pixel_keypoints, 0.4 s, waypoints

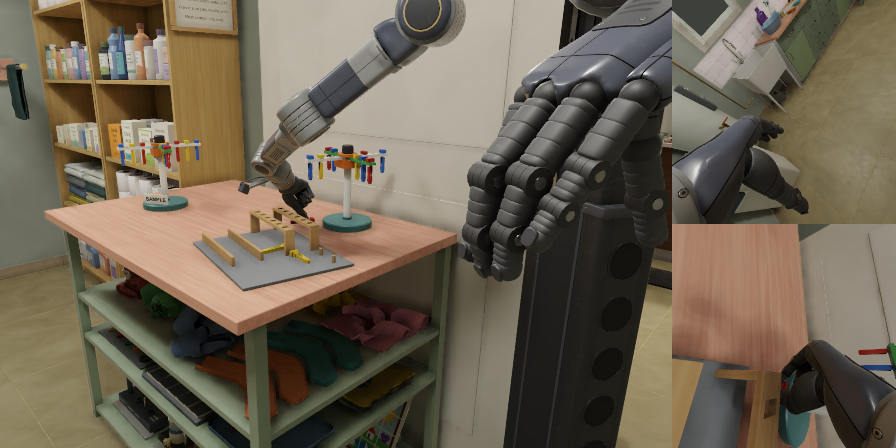R -89 -20 1419, 50 83 26, -3 -28 96, 2, tips 15 33 124, 16 58 126, 6 43 69, -10 41 61, -21 40 55. L 134 7 281, 0 96 29, 96 -8 26, 96, tips 15 12 123, 21 -106 124, 4 -106 125, -13 -107 122, -28 -104 102. Base. Camera 1215, 0 -96 -28

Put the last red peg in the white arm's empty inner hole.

R427378471447435463449434457t500505498i500495498m500500500r500500500l500500500 L764178500811504500643529500 B500500500
